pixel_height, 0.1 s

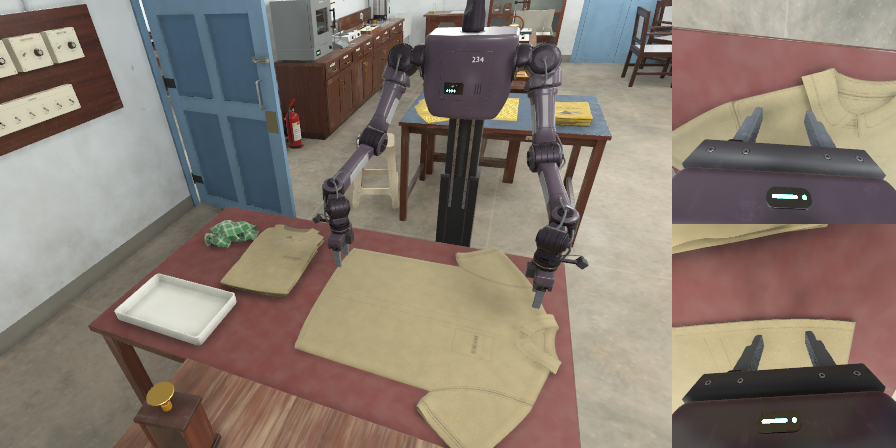R -39 882 1120, 1 100 1, 38 -1 92, 60. L 542 881 880, 0 100 0, -38 0 -93, 60. Base. Camera 932, -4 55 83, 100 7 0

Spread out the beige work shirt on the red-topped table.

R342261030499500500497 L534300030500500500497
